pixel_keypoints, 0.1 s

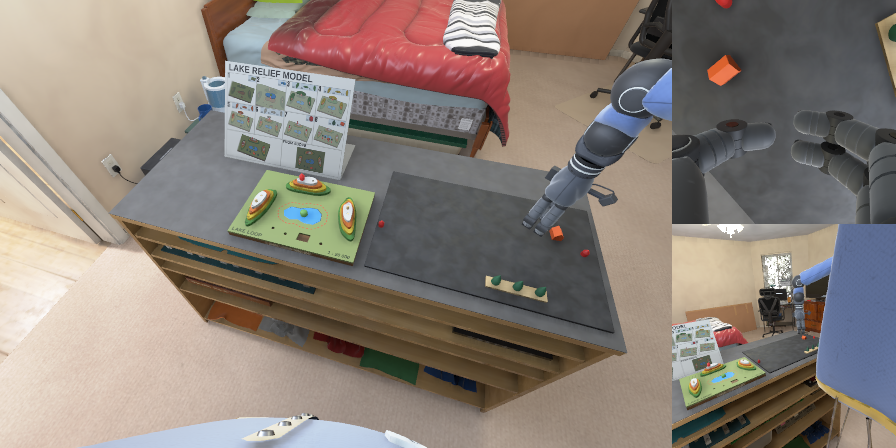R 516 -4 804, 0 62 78, -76 51 -41, 15, tips 0 -19 159, 15 18 160, -15 18 160. Base. Camera 718, -1 -63 -78

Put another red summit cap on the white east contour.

R755454485728497490722511484t500500499i500500500m500500500 B500500500
